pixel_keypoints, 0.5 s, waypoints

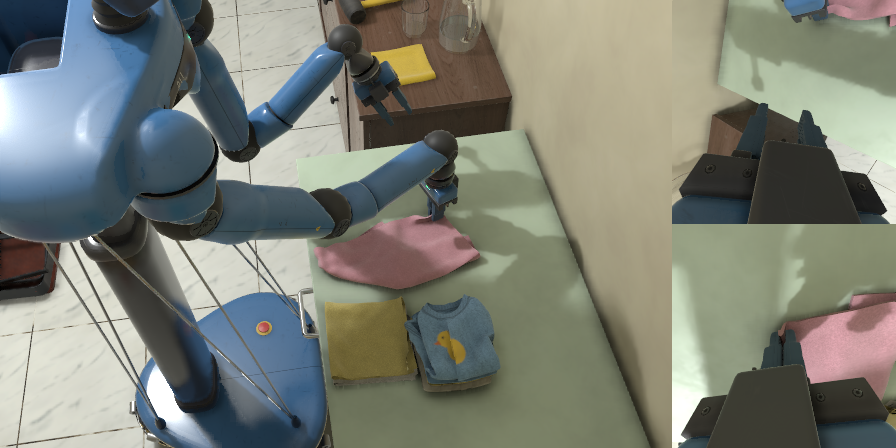R 236 -26 1674, 7 61 79, 44 69 -57, 6. L 145 -258 1651, 56 60 58, -82 49 29, 40. Base. Camera 2172, -5 -58 -81

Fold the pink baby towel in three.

R602421462601462467608477464 L537285498553350498574329499 B500500500
